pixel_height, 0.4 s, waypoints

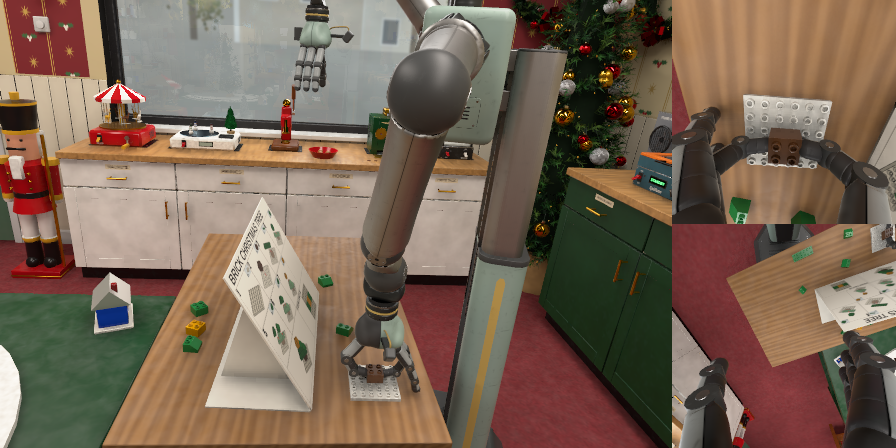R -50 95 1252, 0 100 0, -24 0 -97, 126, tips 0 -75 145, 23 74 147, 0 74 147, -23 74 147. L 111 601 734, 1 100 0, -100 1 -4, 25, tips 0 23 128, 23 -78 145, 0 -20 130, -23 -78 145. Base. Camera 621, 2 36 93, 100 -6 0

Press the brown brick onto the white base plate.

R314082526 L373376018500500500485t500485493i500500500m500525485r500500500 B500500500
